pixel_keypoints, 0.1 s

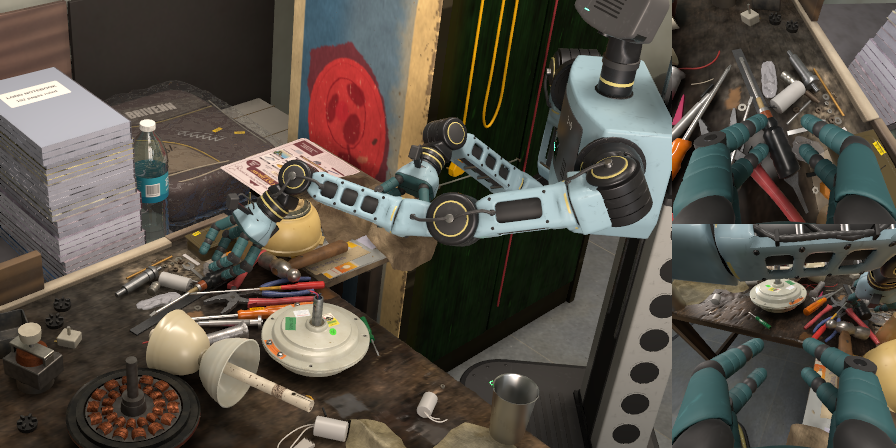R 110 -6 1979, -49 77 -40, -85 -33 40, 39, tips 19 -28 131, 19 27 131, -19 27 131, -19 -27 131. L -224 69 1942, -72 68 15, -42 -59 69, 34, tips 19 25 131, 19 -25 131, -19 -25 131, -19 25 131. Camera 1172, 7 -84 -54

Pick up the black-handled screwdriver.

R584423500571502499541485501t500500500i500501500m500501500r500499500 L424497504376549504385575504i500500500m500500500r500500500
